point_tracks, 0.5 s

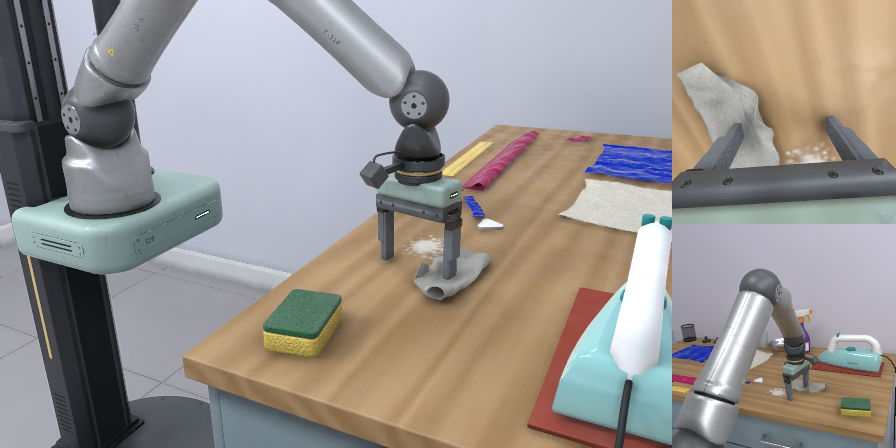R 115 50 875, 4 94 35, -74 -21 64, 96. Camera 379, -2 -93 -36
0: (417.3, 176.9, 0.833)
1: (451.6, 269.1, 0.838)
2: (384.0, 248.7, 0.912)

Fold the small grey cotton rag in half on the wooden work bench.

0: (427.3, 180.6, 0.823)
1: (466.3, 275.4, 0.824)
2: (389.1, 251.6, 0.907)
